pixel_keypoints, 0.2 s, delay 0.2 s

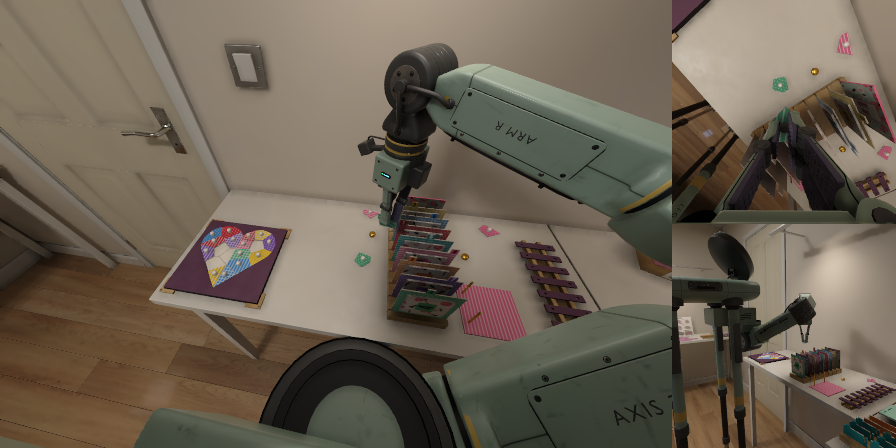R 110 -20 468, 1 67 74, 68 -54 49, 10. Base. Head 10 48. Camera 539, 0 -67 -74

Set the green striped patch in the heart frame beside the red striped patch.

R493404525489481527498475515 B500500500
